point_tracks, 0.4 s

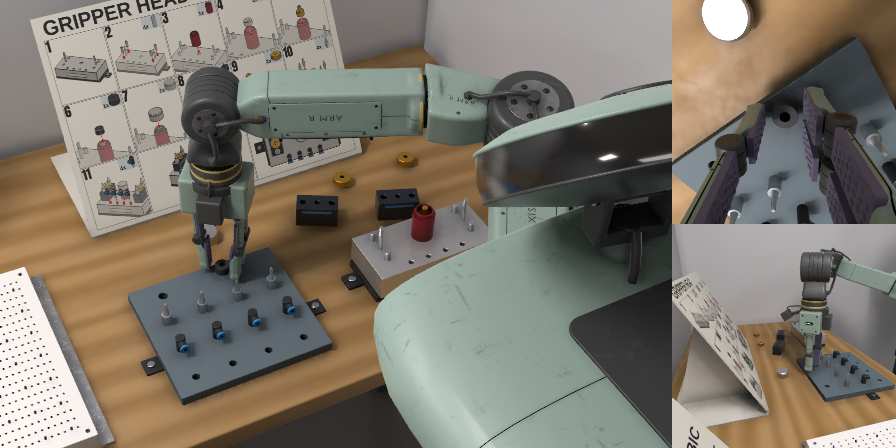R -149 43 1460, -3 73 68, 99 12 -9, 29. Base. Camera 1070, 3 -73 -68
0: (216.2, 186.7, 1.378)
1: (202.1, 253.6, 1.462)
2: (238.7, 258.3, 1.458)
base: (0.000, 0.000, 0.000)

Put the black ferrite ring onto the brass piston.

0: (216.2, 186.6, 1.378)
1: (212.9, 254.9, 1.461)
2: (227.9, 256.8, 1.459)
